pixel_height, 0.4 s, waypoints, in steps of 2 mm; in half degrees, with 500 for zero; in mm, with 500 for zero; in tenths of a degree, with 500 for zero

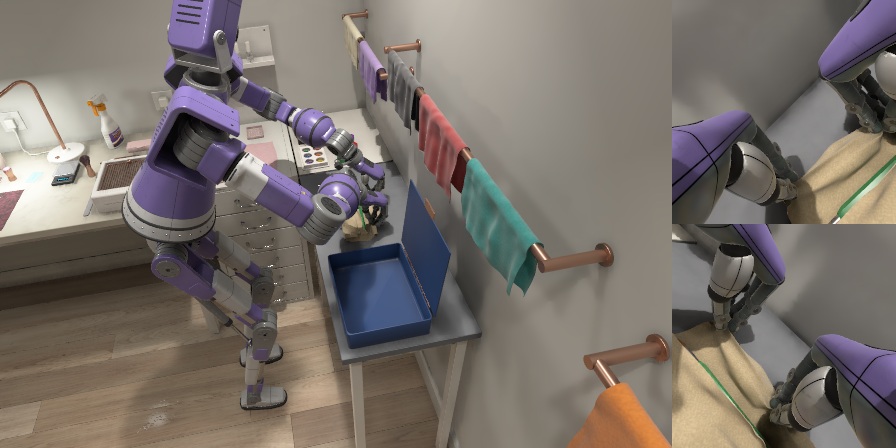R 59 1007 1180, 0 100 0, 91 0 41, 0, tips 15 39 125, 22 50 126, 3 48 126, -13 47 121. L 63 1000 1302, -1 100 -1, -100 0 9, 0, tips 15 -40 125, 22 -52 126, 4 -49 126, -13 -47 122. Base. Camera 1757, -4 65 76, 100 6 0

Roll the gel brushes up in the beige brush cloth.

R370217378501499493500t501513496i499492497m501496497r500500500 L368191384501502493500t501488496i499508497m500503499r500499500 B500500500
